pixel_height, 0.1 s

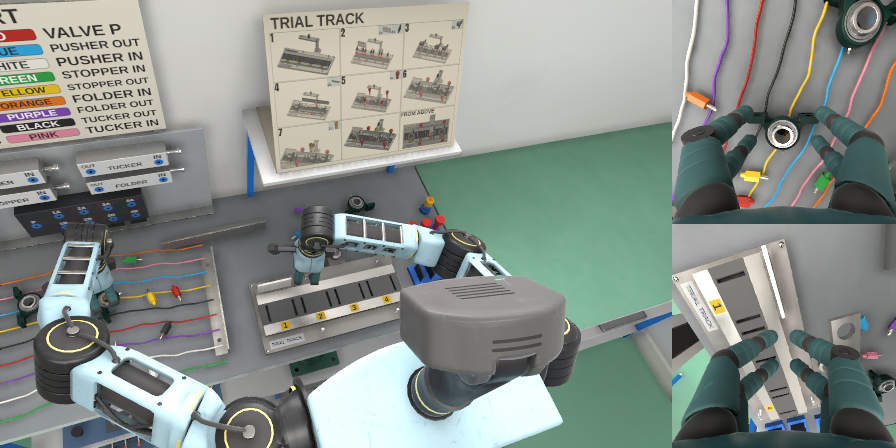R 79 995 485, -2 100 5, -5 -6 100, 11, tips 19 -14 131, 19 14 131, -19 14 131, -19 -14 131. L -387 1053 410, -16 98 -13, -64 0 77, 64, tips 19 40 131, 19 -40 131, -19 -40 131, -19 40 131. Base. Camera 1107, 13 84 52, 99 -15 0

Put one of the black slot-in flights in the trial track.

R332269102498534501500t500500500i500500500m500500500r500500500 L094296055500500500501t500500500i500500500m500500500r500501500 B500500500
